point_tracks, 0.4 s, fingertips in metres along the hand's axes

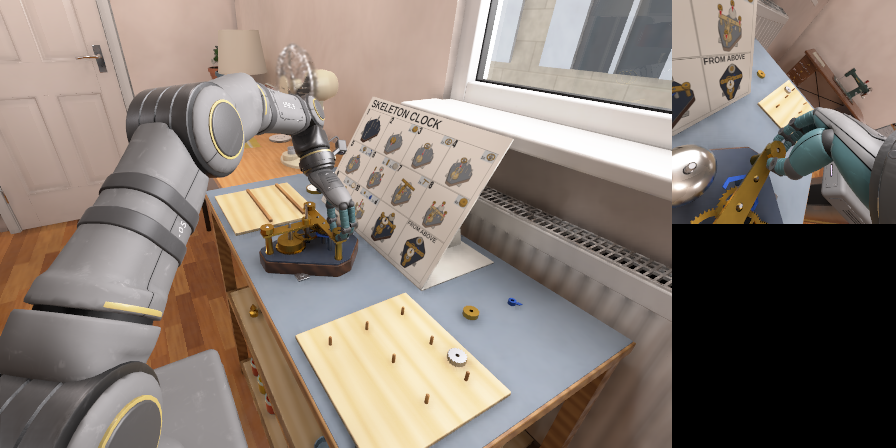R 5 13 652, 0 87 50, 51 43 -74, 18, tips 12 23 104, 20 54 105, 5 53 105. Base. Camera 428, 1 -87 -50
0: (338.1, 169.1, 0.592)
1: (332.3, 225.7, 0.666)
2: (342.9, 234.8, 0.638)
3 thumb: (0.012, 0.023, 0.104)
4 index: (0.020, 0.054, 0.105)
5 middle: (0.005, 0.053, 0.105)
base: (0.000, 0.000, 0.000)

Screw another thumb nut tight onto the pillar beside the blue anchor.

0: (338.7, 168.1, 0.592)
1: (332.6, 224.9, 0.666)
2: (343.5, 233.7, 0.638)
3 thumb: (0.012, 0.022, 0.104)
